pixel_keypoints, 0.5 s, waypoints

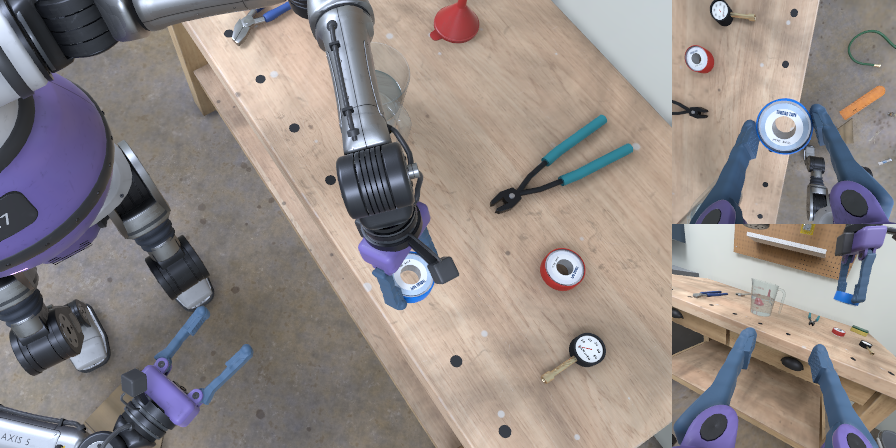R -158 154 888, 64 -71 29, 77 59 -24, 67. L 96 65 836, 26 52 81, -56 77 -31, 63. Camera 984, 0 -38 -93

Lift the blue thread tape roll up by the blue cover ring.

R348725515387597514431656514 L428517490444620493475556489
